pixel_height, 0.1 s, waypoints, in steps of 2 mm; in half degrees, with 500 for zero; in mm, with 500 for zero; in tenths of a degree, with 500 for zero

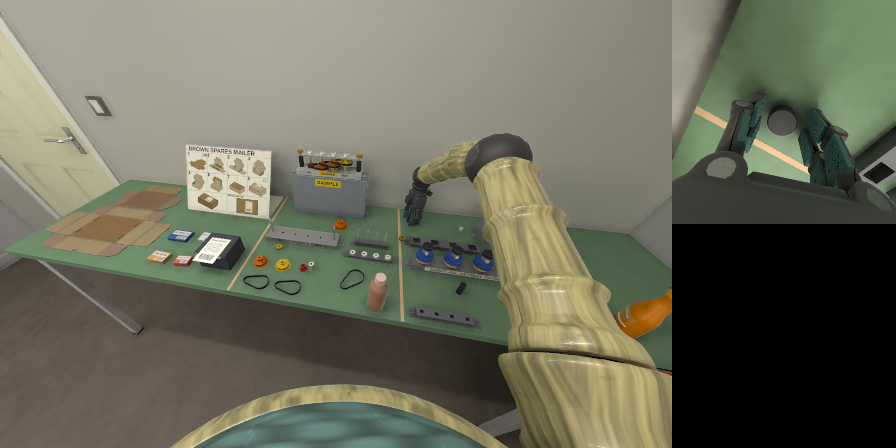R 369 690 853, 0 100 0, 14 0 -99, 54. Base. Camera 1576, 0 65 76, 100 0 0

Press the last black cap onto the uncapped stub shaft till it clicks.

R410217443500500500460 B500500500
